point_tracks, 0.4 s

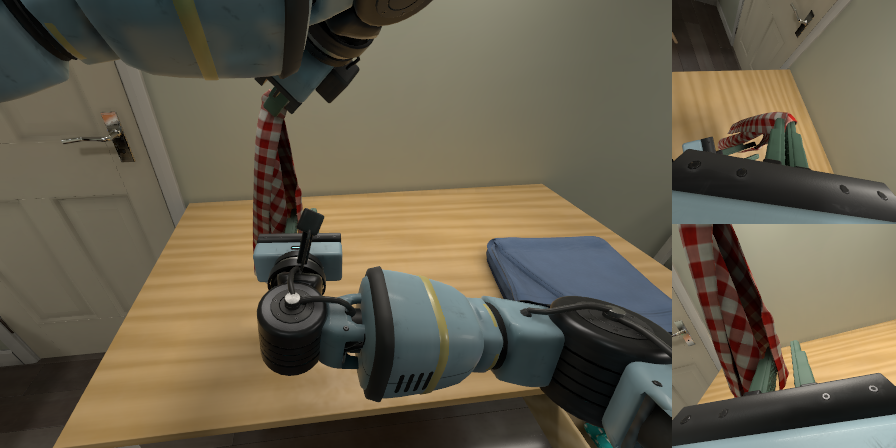R -51 -11 487, -3 -57 82, 100 -1 2, 19. L -73 -151 376, -52 17 84, 46 -77 44, 2. Base. Head 0 34. Camera 1300, 0 -83 -56
0: (297.7, 268.2, 0.388)
1: (290.9, 216.5, 0.486)
2: (315.3, 216.1, 0.487)
10: (323.6, 33.9, 0.275)
11: (280.7, 95.8, 0.381)
12: (271.0, 106.3, 0.371)
base: (0.000, 0.000, 0.000)
head: (-0.002, 0.600)

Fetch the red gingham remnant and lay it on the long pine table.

0: (295.3, 276.3, 0.389)
1: (291.1, 223.3, 0.488)
2: (315.4, 223.3, 0.488)
10: (323.6, 33.6, 0.275)
11: (280.2, 96.1, 0.380)
12: (271.4, 105.8, 0.371)
head: (-0.004, 0.600)
